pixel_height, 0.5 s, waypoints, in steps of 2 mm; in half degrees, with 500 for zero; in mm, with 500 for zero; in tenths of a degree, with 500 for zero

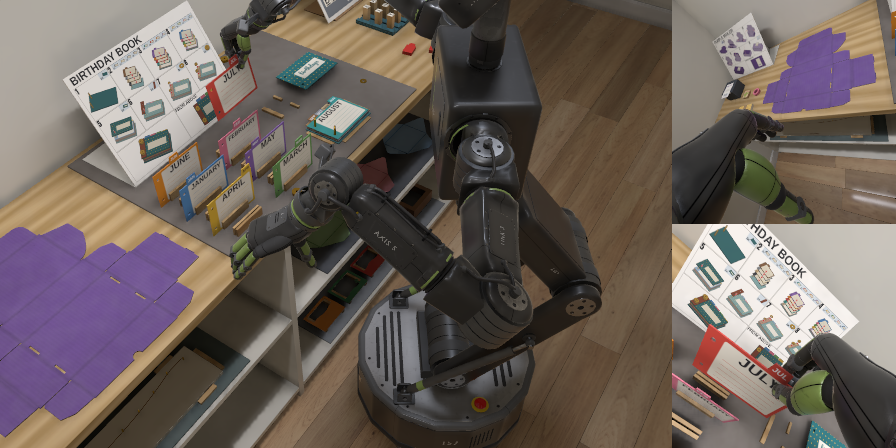R -249 952 1434, -1 100 1, -88 -2 48, 0, tips 16 43 124, 22 54 126, 5 53 125, -13 52 121, -28 49 109. L -116 892 755, 0 100 1, 100 0 -1, 96, tips 15 12 123, 21 -106 124, 4 -106 125, -13 -107 122, -28 -104 102. Base. Camera 1990, -1 73 69, 100 2 0

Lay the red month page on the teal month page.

R289042517466504444500t503531483i497477489m500492496r501497499 L275260549 B500500500
